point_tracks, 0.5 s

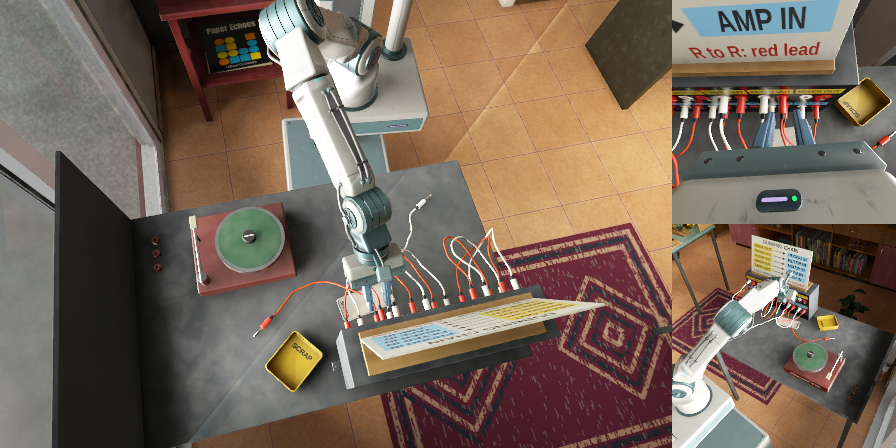R 87 159 871, 15 83 55, -95 27 -15, 26. Camera 1020, 5 -38 -93
0: (371.6, 254.6, 0.805)
1: (387.8, 297.1, 0.874)
2: (367.0, 303.7, 0.867)

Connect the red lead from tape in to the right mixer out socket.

0: (345.9, 256.4, 0.811)
1: (353.2, 303.5, 0.875)
2: (331.2, 302.8, 0.874)
